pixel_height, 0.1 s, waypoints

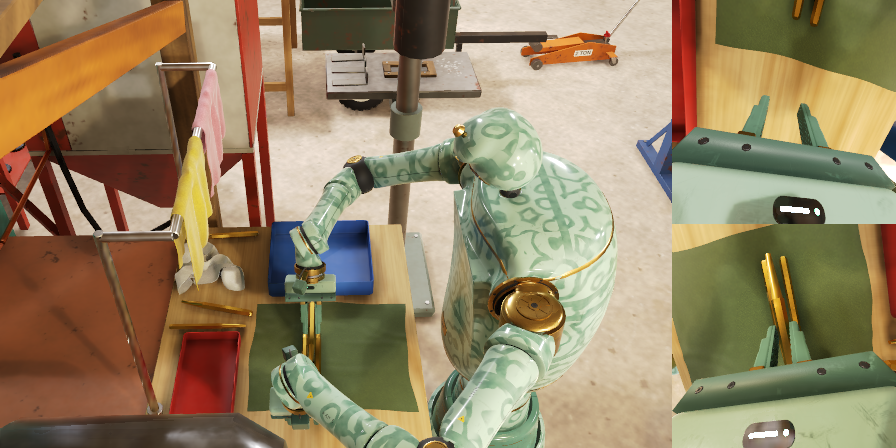R -56 1175 968, 1 91 -42, -100 1 -1, 17. L -65 1156 724, 1 97 26, 100 -1 1, 40. Base. Camera 1235, 0 66 75, 100 0 0

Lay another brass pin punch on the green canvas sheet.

R310334050500500500491 L303417079499500500500 B500500500
